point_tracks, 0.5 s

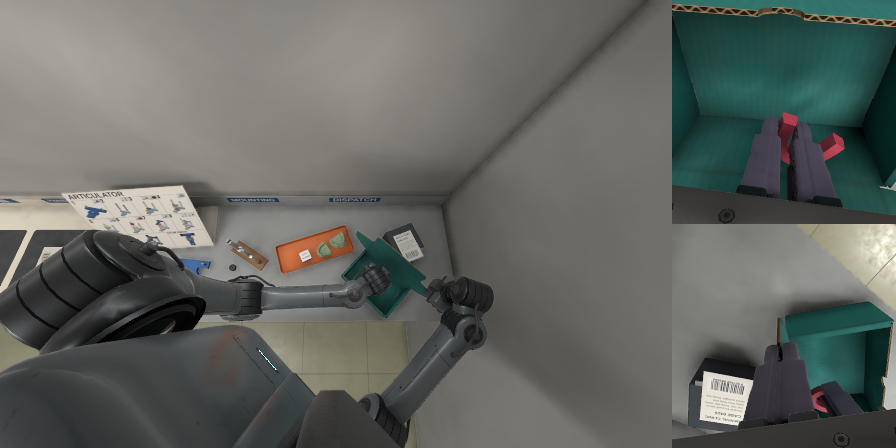R 302 224 735, -7 28 96, -68 69 -25, 2. L 156 197 854, 21 17 96, -64 -72 27, 13. Base. Camera 952, 0 -35 -94
0: (449.6, 293.2, 0.620)
1: (430.9, 290.2, 0.738)
2: (427.0, 295.4, 0.732)
10: (375.3, 277.6, 0.739)
11: (373.8, 272.4, 0.859)
12: (379.8, 279.2, 0.850)
base: (0.000, 0.000, 0.000)

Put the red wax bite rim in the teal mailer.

0: (449.8, 293.4, 0.620)
1: (431.1, 290.0, 0.738)
2: (426.9, 295.6, 0.732)
10: (373.9, 278.8, 0.790)
11: (372.9, 273.8, 0.910)
12: (378.3, 280.1, 0.901)
